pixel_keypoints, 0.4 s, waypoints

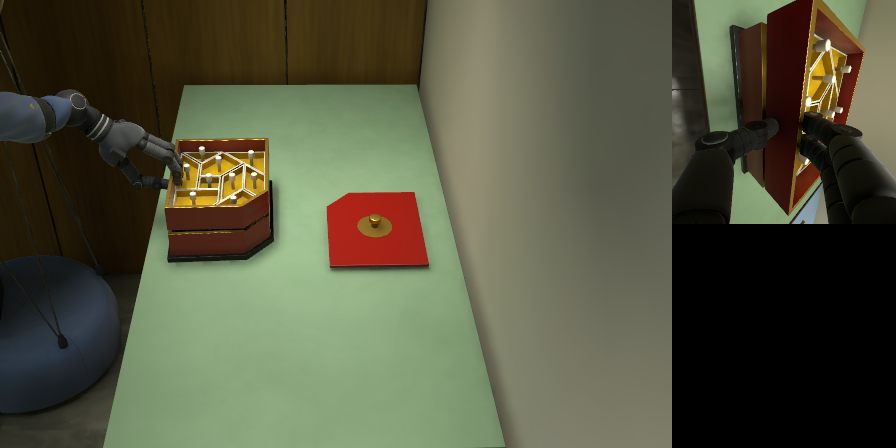R -370 -103 1777, 70 53 48, 71 -58 -40, 8, tips 0 -19 175, 15 12 178, -15 12 178. Base. Camera 1955, 2 -78 -62

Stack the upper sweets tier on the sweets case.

R290391502333437500338429502t500521493i500474484m500475485 B499500500
